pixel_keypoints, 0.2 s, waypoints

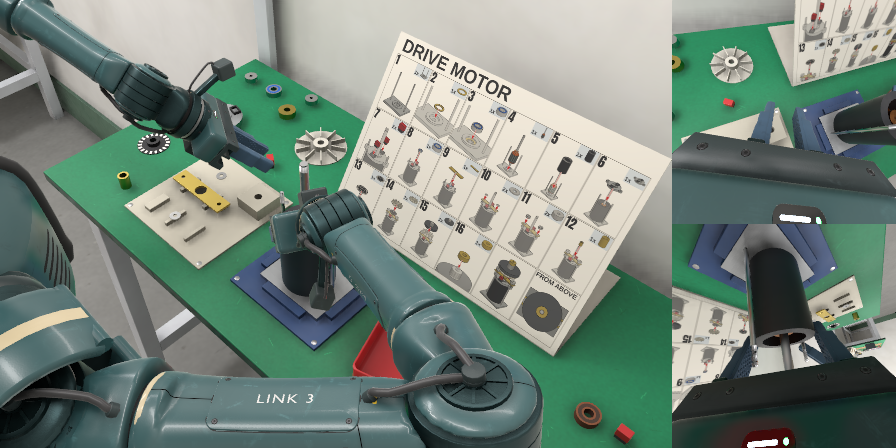R -39 3 904, -19 1 98, -96 20 -19, 77. L -115 -104 1022, 68 35 64, 27 69 -67, 26. Base. Camera 1587, 0 -69 -73

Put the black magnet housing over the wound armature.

R485500496502492496439511498 L362346500 B500500500
